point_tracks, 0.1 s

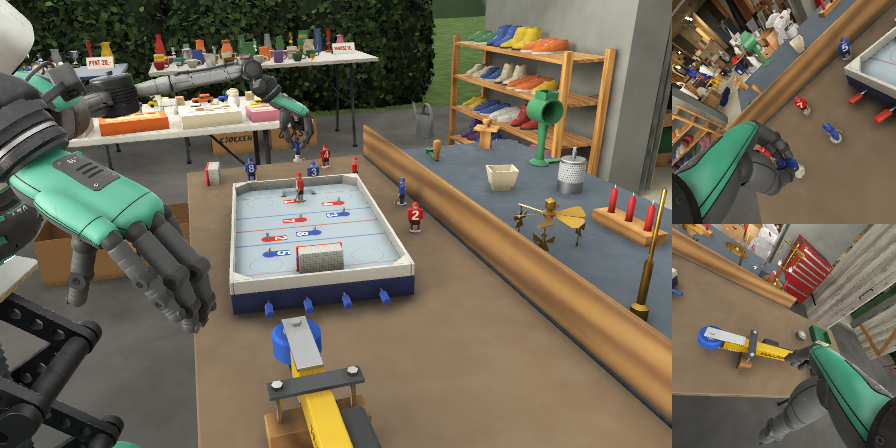R -170 64 475, 2 92 40, 98 5 -17, 96, tips 15 -12 123, 21 106 124, 4 106 125, -13 107 122, -28 104 102. L -103 -213 1468, 3 92 40, -99 8 -11, 8, tips 15 -36 124, 23 -59 125, 6 -58 125, -10 -40 62, -21 -39 56. Base. Camera 468, -3 -92 -39
0: (111.9, 163.9, 0.427)
1: (76.9, 292.9, 0.485)
2: (201.4, 302.6, 0.465)
3: (0.015, -0.012, 0.123)
4: (0.021, 0.106, 0.124)
5: (0.004, 0.106, 0.125)
6: (-0.013, 0.107, 0.122)
7: (-0.028, 0.104, 0.102)
10: (293.2, 97.2, 1.420)
11: (290.8, 143.1, 1.467)
12: (301.3, 142.3, 1.470)
13: (0.015, -0.036, 0.124)
14: (0.023, -0.059, 0.125)
15: (0.006, -0.058, 0.125)
16: (-0.010, -0.040, 0.062)
17: (-0.021, -0.039, 0.056)
base: (0.000, 0.000, 0.000)

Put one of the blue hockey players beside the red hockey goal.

0: (111.7, 164.0, 0.427)
1: (76.8, 293.1, 0.485)
2: (201.3, 302.7, 0.465)
10: (293.0, 79.0, 1.378)
11: (292.0, 126.6, 1.425)
12: (299.7, 126.2, 1.427)
13: (0.017, -0.055, 0.117)
14: (0.022, -0.050, 0.121)
15: (0.005, -0.049, 0.121)
16: (-0.010, -0.040, 0.059)
17: (-0.020, -0.040, 0.054)
